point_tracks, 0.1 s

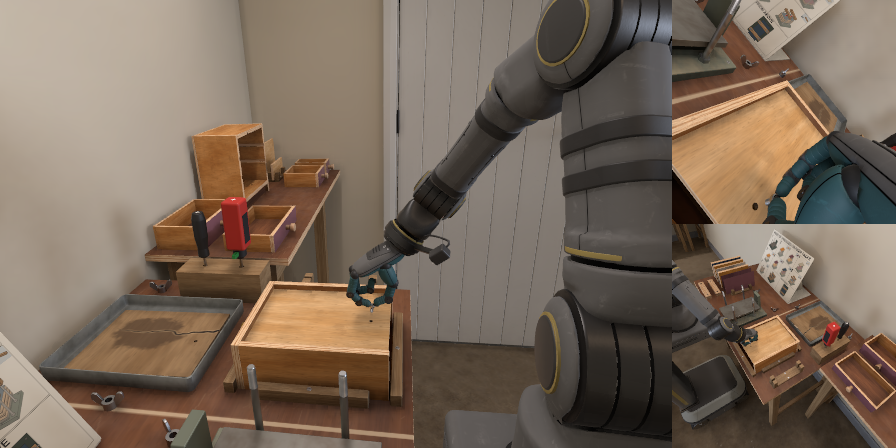R 57 137 690, 4 93 37, -100 2 6, 0, tips 15 28 90, 16 45 92, 6 37 57. Base. Camera 479, -4 -93 -36
0: (368.4, 239.4, 0.646)
1: (375.3, 305.4, 0.689)
2: (363.2, 305.5, 0.690)
3: (0.015, 0.028, 0.090)
4: (0.016, 0.045, 0.092)
5: (0.006, 0.037, 0.057)
base: (0.000, 0.000, 0.000)

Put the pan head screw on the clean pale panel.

0: (368.0, 241.4, 0.647)
1: (374.9, 307.2, 0.690)
2: (362.9, 307.3, 0.691)
3: (0.015, 0.031, 0.089)
4: (0.016, 0.043, 0.090)
